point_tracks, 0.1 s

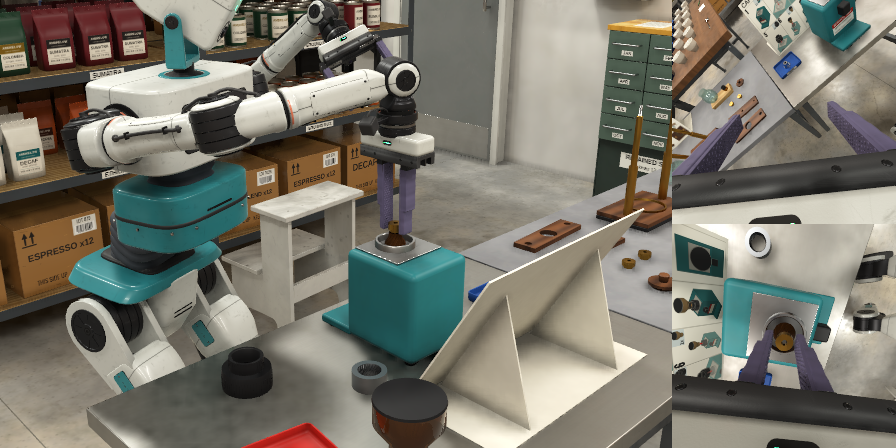R 105 0 1416, 2 93 35, -70 -24 67, 33. L 92 -312 1888, 48 80 -37, -87 47 -11, 128. Base. Camera 729, -1 -93 -36
0: (395.6, 157.1, 1.374)
1: (406.3, 226.5, 1.398)
2: (383.6, 219.1, 1.434)
10: (349.4, 53.1, 1.932)
11: (346.8, 104.3, 1.879)
12: (401.5, 75.6, 1.896)
base: (0.000, 0.000, 0.000)

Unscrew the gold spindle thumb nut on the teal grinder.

0: (395.5, 157.1, 1.374)
1: (401.2, 225.3, 1.404)
2: (388.4, 220.3, 1.428)
